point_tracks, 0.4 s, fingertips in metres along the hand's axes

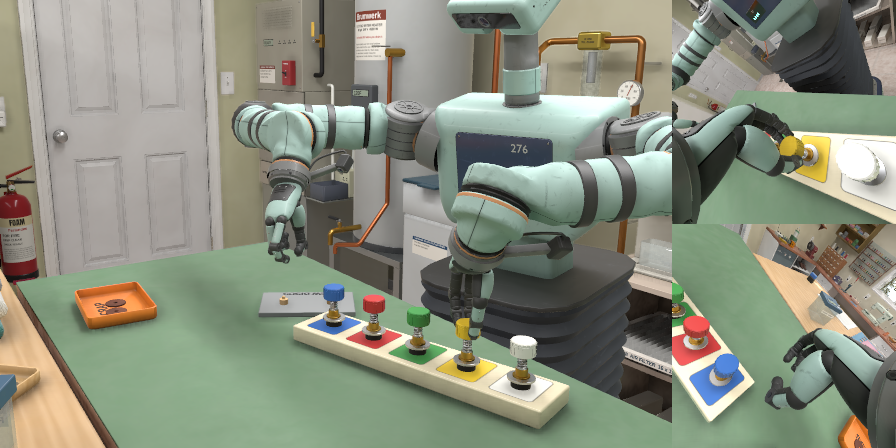R -64 54 983, 16 97 16, -43 21 -88, 15, tips 14 20 91, 14 59 92, 5 37 62. L 165 124 837, -1 97 24, 13 24 -96, 25, tips 13 -20 104, 21 -58 105, 6 -58 105. Base. Camera 1263, 0 -97 -23
0: (277.1, 179.1, 0.964)
1: (297.3, 256.7, 0.998)
2: (285.6, 263.0, 0.967)
3 thumb: (0.014, 0.020, 0.091)
4 index: (0.014, 0.059, 0.092)
5 middle: (0.005, 0.037, 0.062)
10: (472.5, 229.5, 0.808)
11: (473.1, 329.8, 0.815)
12: (461.8, 316.1, 0.858)
13 thumb: (0.013, -0.020, 0.104)
14 index: (0.021, -0.058, 0.105)
15 middle: (0.006, -0.058, 0.105)
base: (0.000, 0.000, 0.000)

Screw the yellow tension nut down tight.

0: (277.2, 179.6, 0.964)
1: (297.5, 257.1, 0.998)
2: (285.7, 263.5, 0.967)
3 thumb: (0.014, 0.019, 0.091)
4 index: (0.014, 0.058, 0.092)
5 middle: (0.006, 0.037, 0.061)
10: (471.6, 230.0, 0.809)
11: (481.0, 330.8, 0.814)
12: (454.7, 316.4, 0.860)
13 thumb: (0.013, -0.016, 0.104)
14 index: (0.021, -0.062, 0.105)
15 middle: (0.005, -0.062, 0.105)
